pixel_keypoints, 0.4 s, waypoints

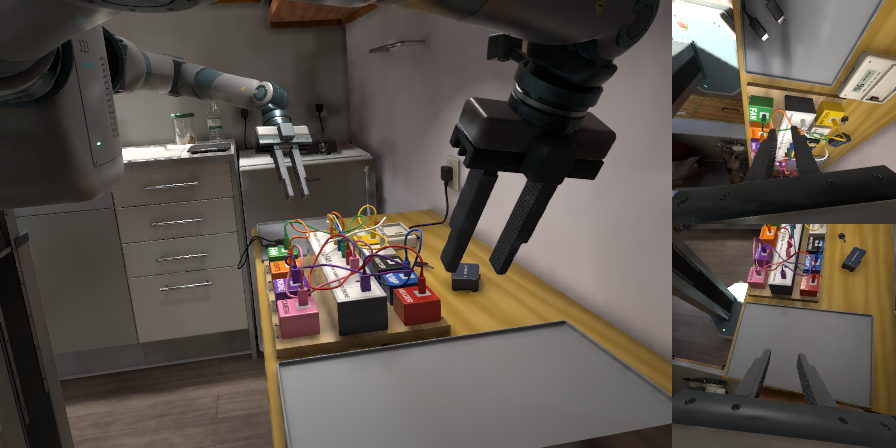R 147 36 550, -19 79 59, 97 6 24, 46. L -88 -69 1173, 27 90 -34, 89 -10 45, 25. Base. Camera 400, -6 -96 -26

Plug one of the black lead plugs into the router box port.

R683404498610547500666551500 L409408559441464577425470565 B500500500
